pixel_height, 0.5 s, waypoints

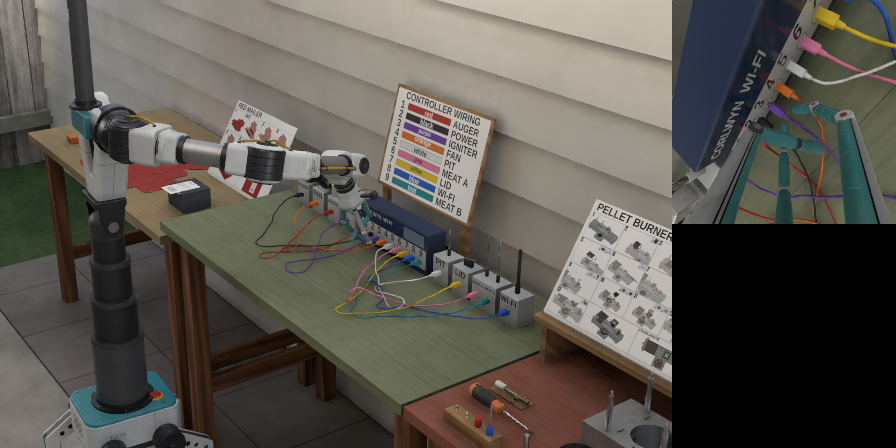R 94 1284 2858, 35 91 24, -75 42 -51, 50, tips 0 53 154, 18 10 200, -17 10 200. Base. Camera 1330, 0 40 92, 100 0 0

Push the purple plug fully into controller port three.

R368237047500500500487t500500500i470485491m529484493 B500500500
